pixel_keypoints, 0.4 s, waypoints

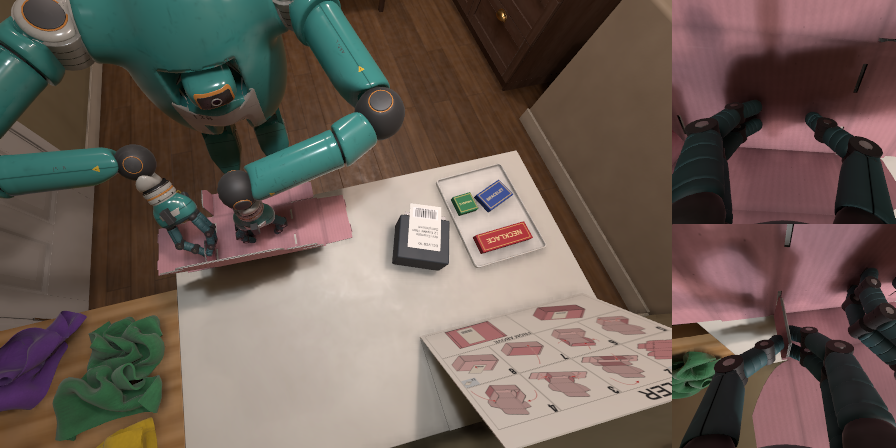R -312 61 716, 40 79 47, 90 -43 -5, 0, tips 0 -7 145, 12 7 146, -12 7 147. L -185 23 775, -1 37 93, 98 -20 9, 48, tips 0 33 145, 12 -32 147, -12 -32 147. Base. Camera 751, 0 -36 -93

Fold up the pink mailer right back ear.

R332499437365549483373544481t500520488i500486493m500483491 L419487514444509513415518511t500505501i500498501m500500500
